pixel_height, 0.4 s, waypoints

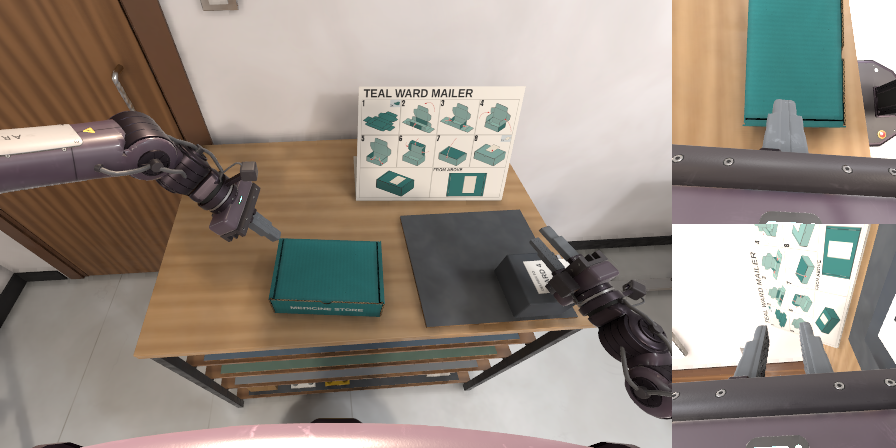R 413 520 357, -32 0 95, 0 100 0, 30. L -126 517 365, 57 82 -4, -10 2 -100, 0. Base. Head 0 53. Camera 689, 0 80 60, 100 0 0

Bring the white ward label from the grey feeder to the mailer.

R543238168500500500500 L273233173500500500500 B500500393 E499499
